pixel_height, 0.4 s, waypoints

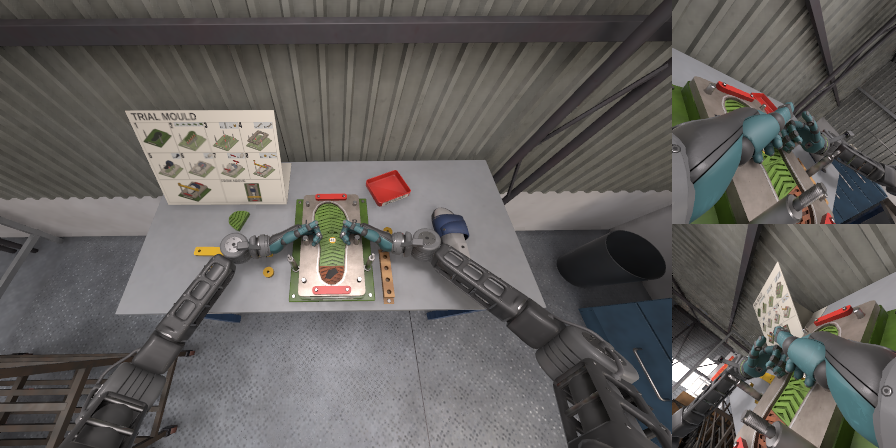R 24 599 223, -86 18 -48, -49 1 87, 0, tips 64 96 79, 22 67 98, 5 70 103, -12 65 98. L -51 600 221, 88 18 -45, -46 -1 -89, 0, tips 64 -96 79, 22 -68 98, 4 -69 103, -13 -64 98. Base. Head 0 63. Camera 673, 0 89 45, 100 0 0

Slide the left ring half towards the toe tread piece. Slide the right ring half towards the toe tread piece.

R343249070500500500500t500500500i500490489m500488488r500489488 L317249070500500500500t500500500i500510489m500511487r500500500 B500500500 E500500
